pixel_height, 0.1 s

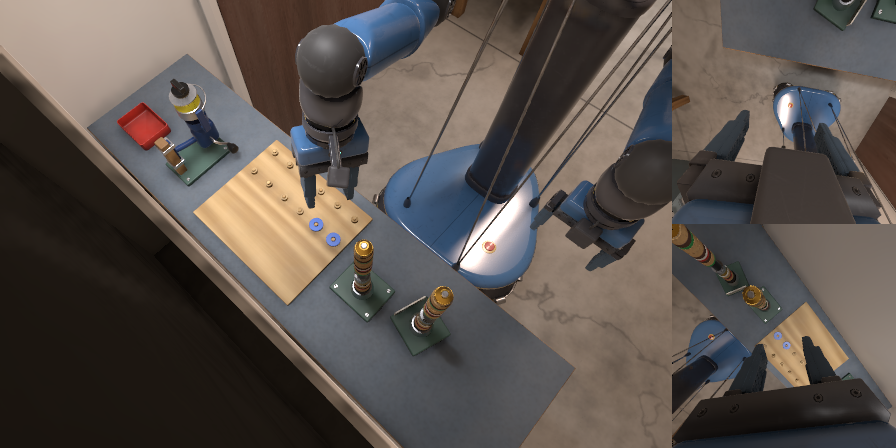R -37 575 298, -7 97 -21, -95 -13 -28, 50. L 349 669 249, 0 100 0, -72 0 70, 94. Base. Camera 892, -4 92 39, 100 5 0

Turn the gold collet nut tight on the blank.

R323186319497500502500 L566241223 B500500500
